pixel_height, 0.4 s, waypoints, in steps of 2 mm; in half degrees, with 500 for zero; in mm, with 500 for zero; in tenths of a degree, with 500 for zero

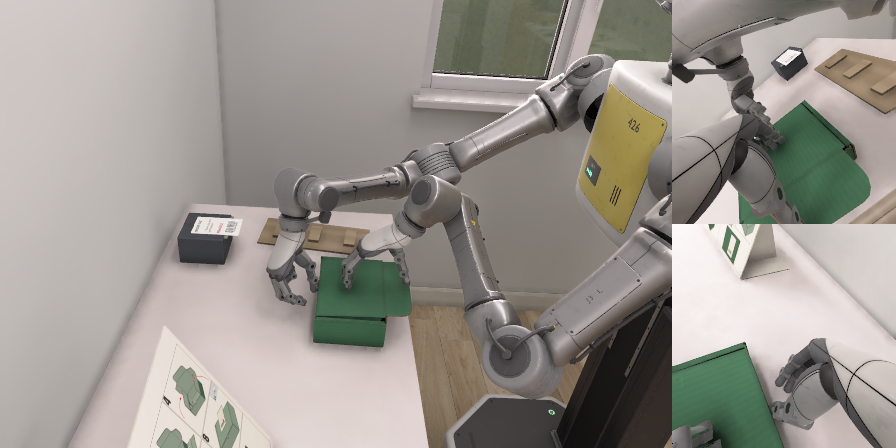R -21 745 907, 48 87 5, -71 42 -56, 21, tips 16 33 134, 25 70 135, 7 69 135, -11 44 71. L 132 706 922, 10 100 -1, 99 -10 -7, 104, tips 9 10 133, 25 -112 135, 7 -111 136, -11 -113 132. Base. Camera 1598, 3 53 85, 100 -6 0

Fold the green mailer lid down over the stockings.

R306292426500500500502t500498500i500499500m500500500r500500500 L377282439502500521500t500500500i500500500m500497499r500500500
